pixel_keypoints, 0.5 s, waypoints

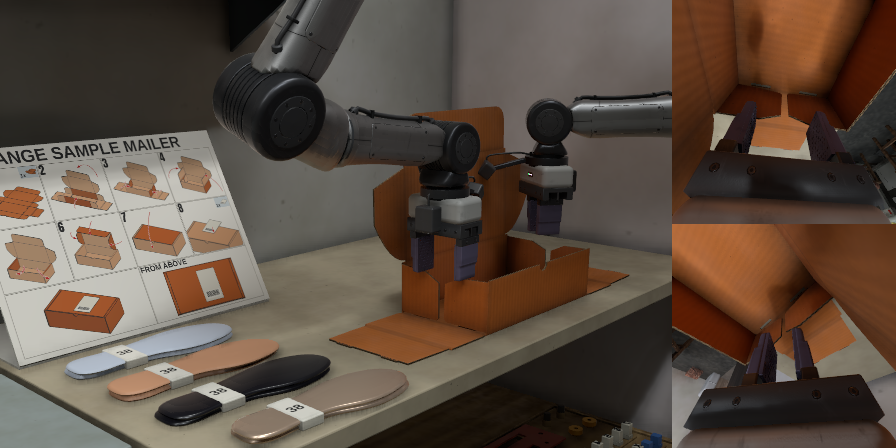R 346 2 1448, 0 98 20, -21 -19 96, 23. L 155 61 1253, 1 98 19, 72 13 -69, 63. Base. Camera 1193, -1 -98 -20

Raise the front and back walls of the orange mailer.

R713410500701520501718512499 L607446500630576499582561501 B500500500
